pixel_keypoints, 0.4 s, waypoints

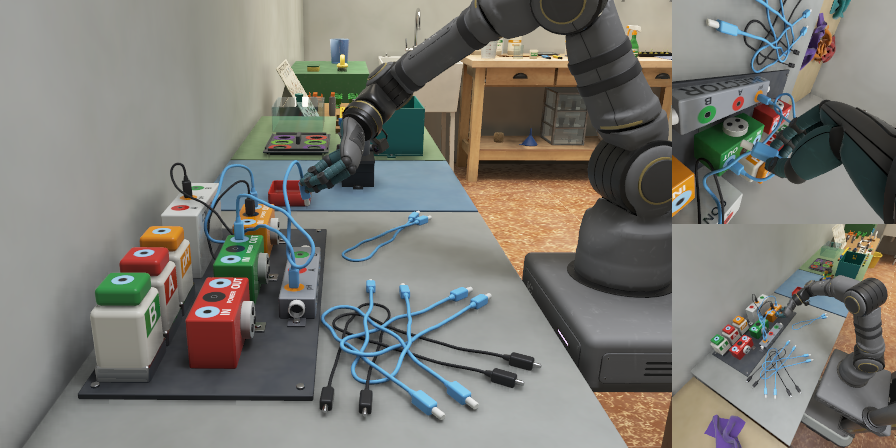R -41 -63 961, -84 54 9, 21 47 -86, 8, tips 12 26 104, 18 47 105, 4 46 105. Base. Camera 415, 0 -94 -33

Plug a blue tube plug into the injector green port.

R542452510469486511468493516t502515495i499489496m500496498 B500500500
